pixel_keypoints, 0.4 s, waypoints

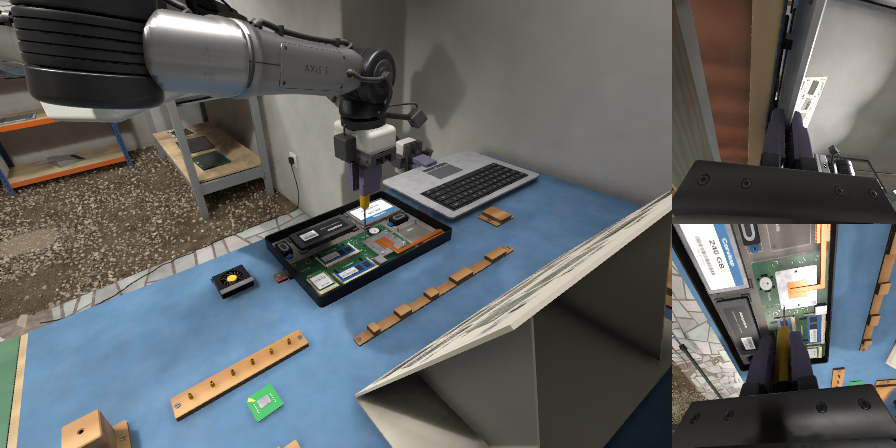R 49 -69 605, 7 84 54, 58 41 -70, 16. L 244 -154 942, 55 42 -72, -6 -84 -54, 5. Base. Camera 406, -7 -84 -54

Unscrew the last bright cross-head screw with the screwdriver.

R525336504521441482533440524 L560393500591407502590416498 B500500500
